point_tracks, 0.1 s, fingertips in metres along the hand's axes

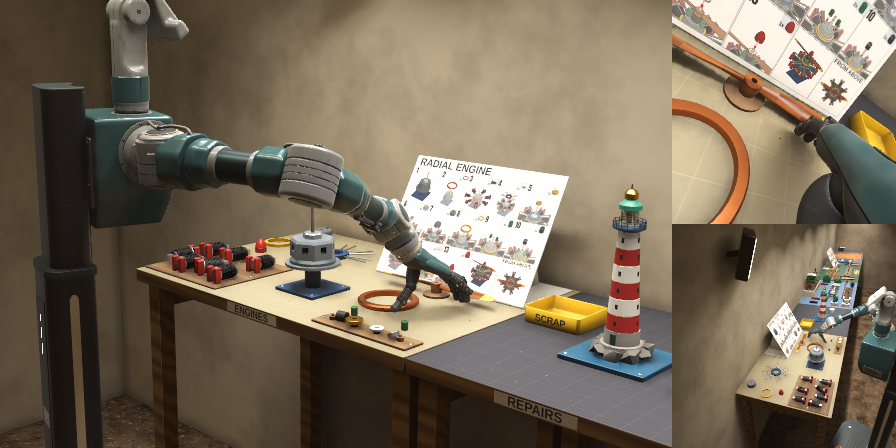R 189 173 2066, 1 98 19, 87 -10 48, 96, tips 15 -33 110, 21 126 110, 4 127 111, -13 127 108, -30 123 86. Base. Camera 1433, 0 -98 -22
0: (426.6, 249.7, 2.043)
1: (402.8, 310.4, 2.038)
2: (449.2, 302.4, 2.093)
3 thumb: (0.015, -0.033, 0.110)
4 index: (0.021, 0.126, 0.110)
5 middle: (0.004, 0.127, 0.111)
6 ring: (-0.013, 0.127, 0.108)
7 little: (-0.030, 0.123, 0.086)
base: (0.000, 0.000, 0.000)

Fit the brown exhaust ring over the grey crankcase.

0: (423.0, 235.8, 2.041)
1: (399.1, 296.5, 2.036)
2: (445.4, 288.8, 2.092)
5 middle: (0.004, 0.128, 0.110)
6 ring: (-0.013, 0.127, 0.107)
7 little: (-0.030, 0.123, 0.087)
